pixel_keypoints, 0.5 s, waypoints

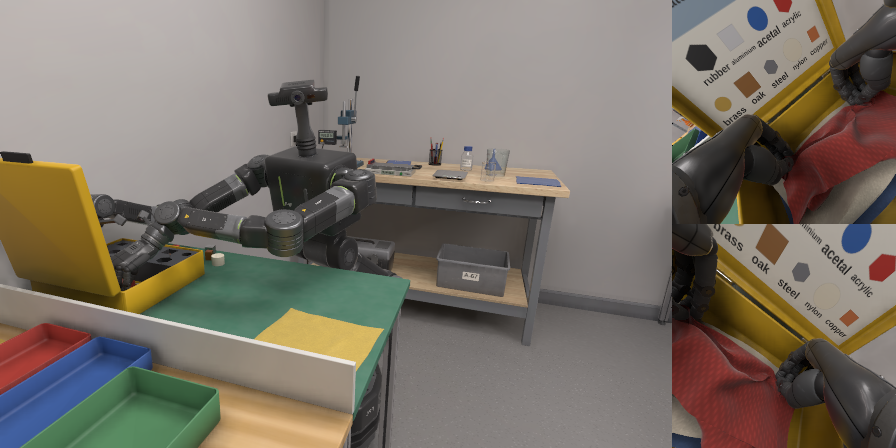R -701 161 1127, -4 98 20, -32 18 -93, 0, tips 16 47 120, 21 56 124, 4 56 124, -13 54 122, -28 56 110. L -547 169 1069, -24 95 21, 56 -4 83, 0, tips 15 -41 123, 21 -54 126, 4 -52 124, -12 -47 122, -28 -49 109. Base. Camera 1307, 2 -96 -29

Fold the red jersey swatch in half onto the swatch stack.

R236516501243580501236583500t501508497i500492497m500497499r500500500l500499500 L291526501290591502282593502t502483493i499513495m500503499r500500500l500500500 B500500500
